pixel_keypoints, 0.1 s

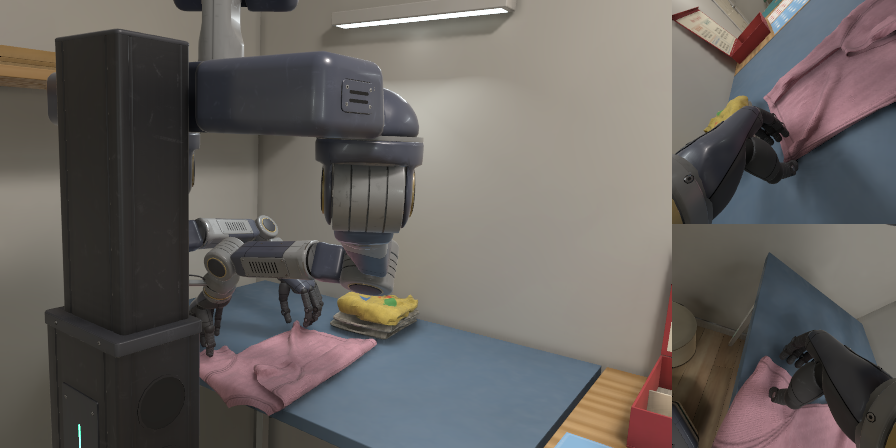R -282 260 1221, 2 99 15, -55 -11 83, 48, tips 15 15 125, 21 78 125, 4 78 125, -13 78 122, -28 81 109. L -94 233 1396, 3 99 15, -85 -5 52, 40, tips 15 -20 125, 21 -74 125, 4 -75 125, -12 -75 122, -28 -76 110. Base. Camera 484, 4 -99 -16

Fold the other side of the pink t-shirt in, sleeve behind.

R364602499372689501362677497t500500500i500500500m500500500r500500500l500500500 L459573501450642503472648500t500500500i500500500m500500500r500500500l500500500
